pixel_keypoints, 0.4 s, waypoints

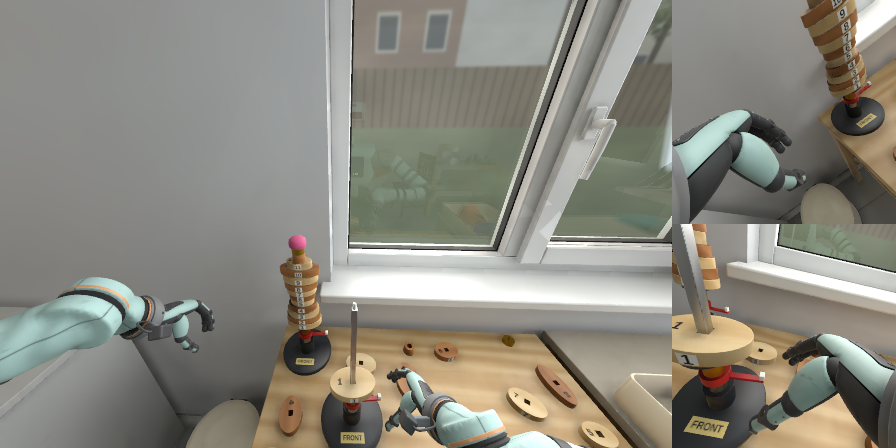R 115 364 466, -52 69 50, 27 -42 87, 79, tips 12 -6 104, 17 84 105, 4 85 105. L -276 230 459, 21 89 41, -4 43 -90, 34, tips 13 -16 104, 18 -63 105, 4 -63 105. Base. Head 3 18. Camera 629, -1 -90 -43

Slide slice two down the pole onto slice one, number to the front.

R620766503566793588585740528t500500500i500500500m500500500 L335599500356686494374647506t500500500i500501500m500500500 B500500500 E500500
